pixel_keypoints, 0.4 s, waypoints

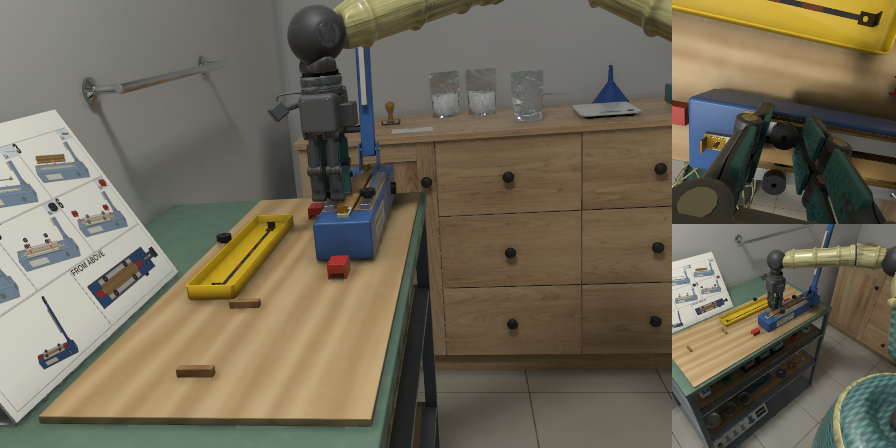R -7 -59 1114, 10 96 28, 27 -29 92, 31. Base. Camera 353, -10 -96 -28

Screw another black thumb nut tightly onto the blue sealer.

R487330500503446502486440498 B500500500
